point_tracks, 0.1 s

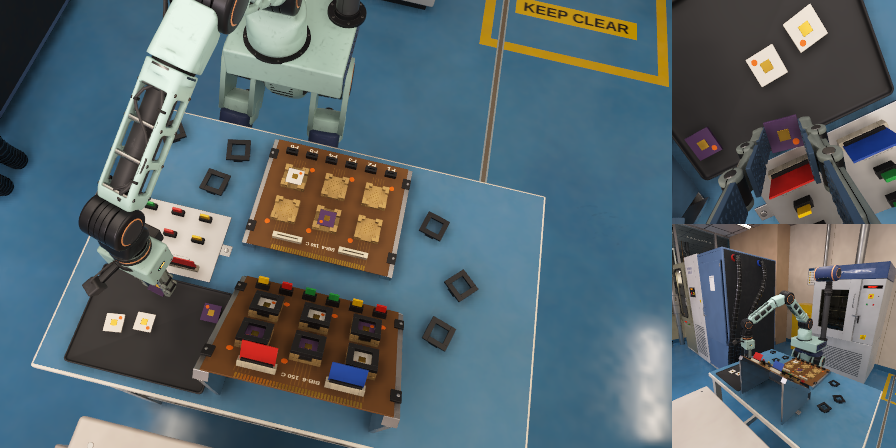R -340 111 1023, -7 41 91, -90 -41 11, 34. Base. Camera 1918, 7 -40 -91
0: (140.4, 259.5, 0.914)
1: (168.9, 287.2, 1.020)
2: (144.4, 275.2, 1.026)
base: (0.000, 0.000, 0.000)

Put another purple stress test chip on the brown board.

0: (156.8, 238.7, 0.891)
1: (183.7, 265.3, 1.001)
2: (160.1, 260.6, 1.001)
